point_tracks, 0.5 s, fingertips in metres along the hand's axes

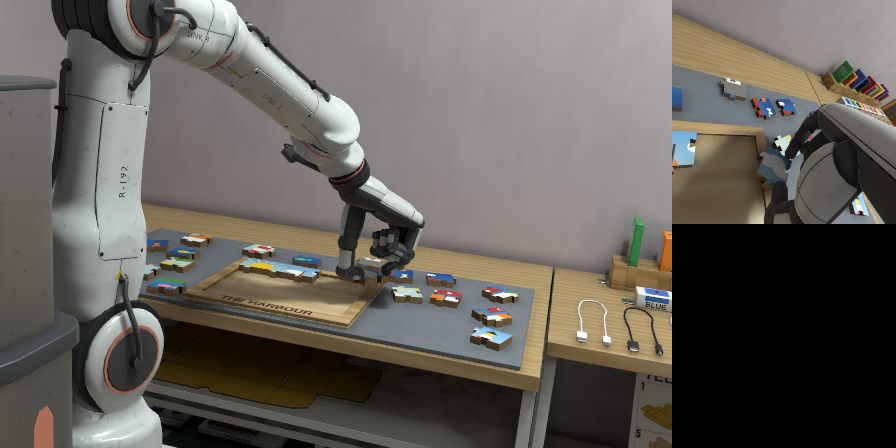R 62 93 1254, -6 97 24, 81 -9 58, 22, tips 24 37 155, 24 98 157, 9 63 91, -14 59 81, -31 59 73. Base. Camera 434, 8 -97 -24
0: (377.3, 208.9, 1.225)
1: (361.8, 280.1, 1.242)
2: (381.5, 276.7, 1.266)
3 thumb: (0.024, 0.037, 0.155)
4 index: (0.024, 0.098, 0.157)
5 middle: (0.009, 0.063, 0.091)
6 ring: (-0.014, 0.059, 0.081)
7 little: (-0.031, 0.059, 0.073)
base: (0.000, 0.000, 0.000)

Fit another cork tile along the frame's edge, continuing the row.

0: (351.2, 202.3, 1.277)
1: (341.5, 270.6, 1.296)
2: (348.2, 266.5, 1.321)
3 thumb: (0.025, 0.051, 0.150)
4 index: (0.026, 0.084, 0.151)
5 middle: (0.009, 0.063, 0.090)
6 ring: (-0.014, 0.062, 0.079)
7 little: (-0.030, 0.059, 0.073)
